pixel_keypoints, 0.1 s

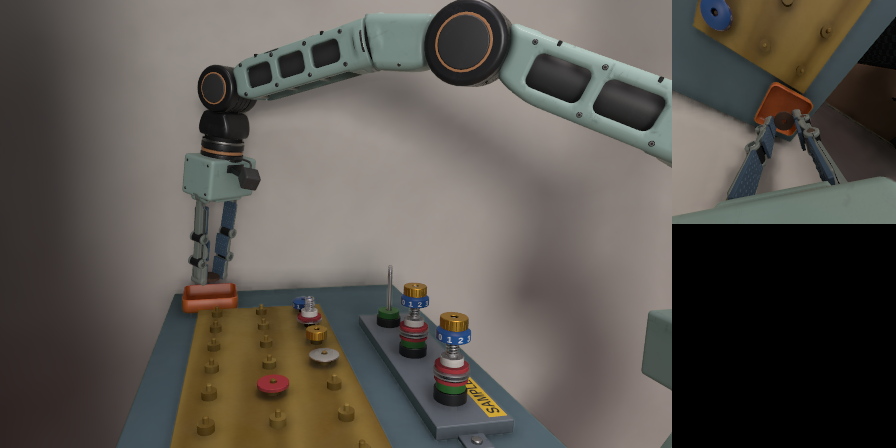R -202 70 812, -16 95 26, -53 14 -84, 31. Base. Camera 1125, 1 -99 -17

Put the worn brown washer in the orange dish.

R382462501385564499364573504 B500500500
